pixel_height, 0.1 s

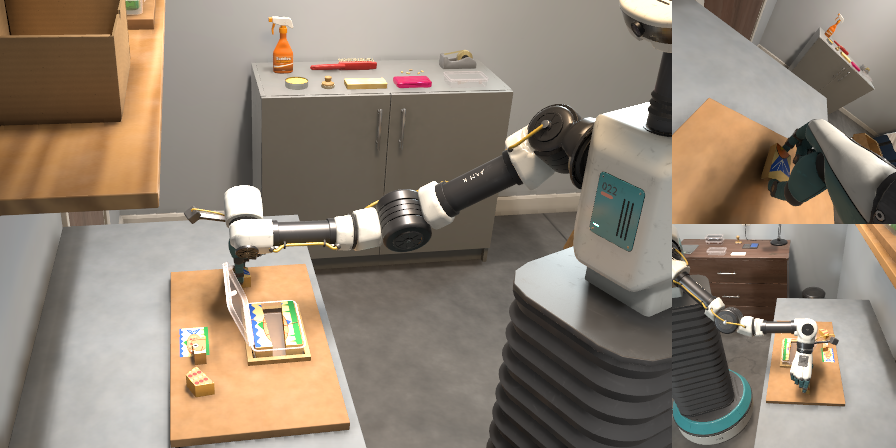R -170 905 1438, 0 100 -7, -2 7 100, 27, tips 15 17 124, 15 75 126, 6 43 71, -10 40 63, -22 39 57. Base. Camera 952, 2 48 88, 100 -4 0

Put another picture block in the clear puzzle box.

R240268052500491500485t501507499i501494499m500500498r500500498l501501498 B500500500
